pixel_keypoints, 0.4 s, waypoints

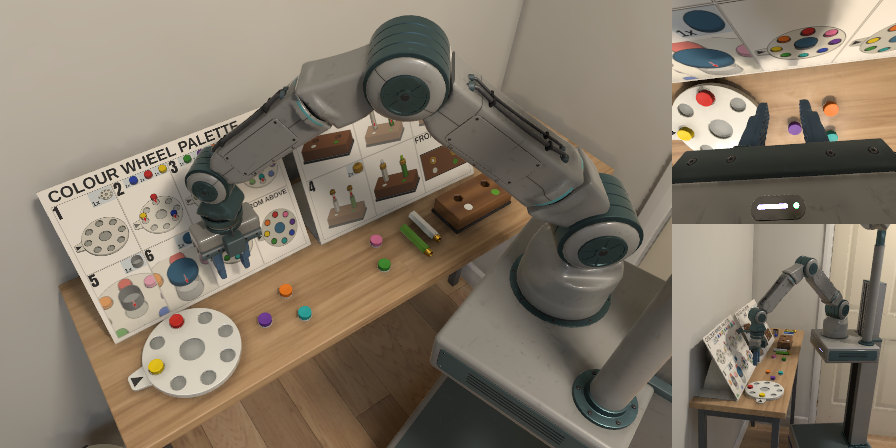R -188 77 1013, 0 68 73, 84 -40 36, 35. Base. Camera 893, 0 -67 -74

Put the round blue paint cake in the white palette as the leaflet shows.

R465440561455515556480498555 B500500500
